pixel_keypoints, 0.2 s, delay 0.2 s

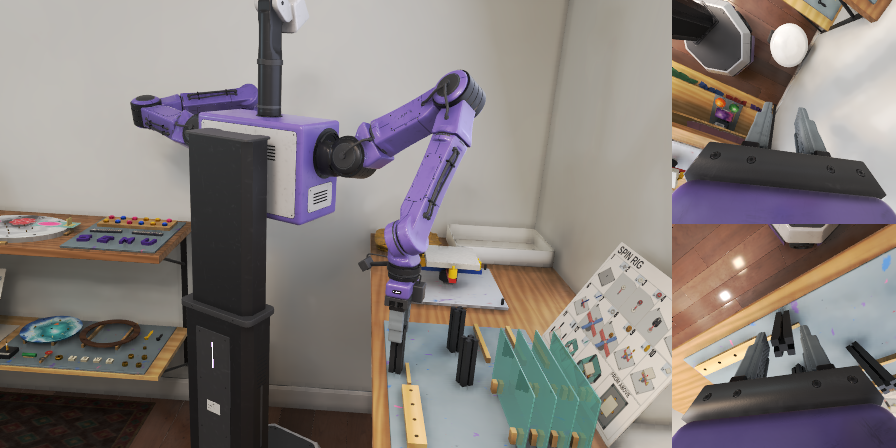R 133 226 1226, -5 96 29, 34 -25 90, 45. L -297 -223 1995, -5 96 29, -23 -29 93, 33. Base. Camera 666, 5 -96 -29

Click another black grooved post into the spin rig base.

R566579500559661515563654486 L414350500 B500500500
